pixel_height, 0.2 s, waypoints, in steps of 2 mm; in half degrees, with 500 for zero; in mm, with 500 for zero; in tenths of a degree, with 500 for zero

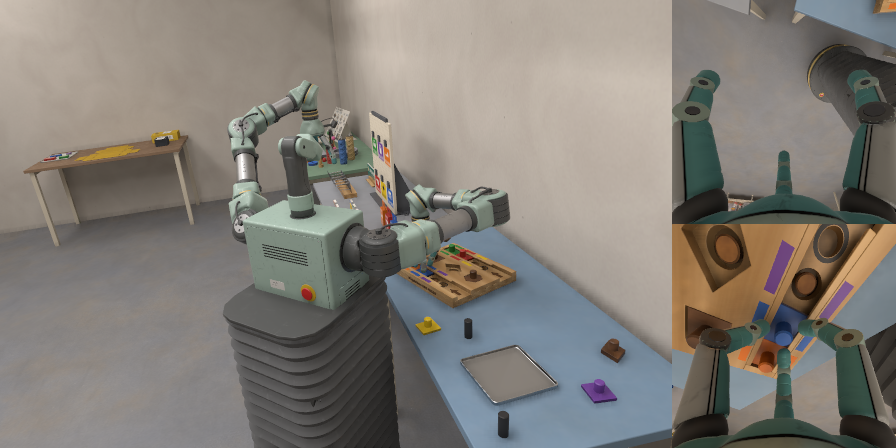R 211 768 1481, 0 100 0, -90 0 -43, 38, tips 0 -27 147, 23 14 147, -23 13 147. L -123 433 1757, 0 100 0, 82 0 -57, 142, tips 0 82 147, 71 -41 147, -71 -41 147. Base. Camera 1648, -4 37 93, 99 11 0

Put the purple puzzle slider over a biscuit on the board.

R424259452500500500507t500496500i503502500m497502500 L315158608500500500500 B500500500
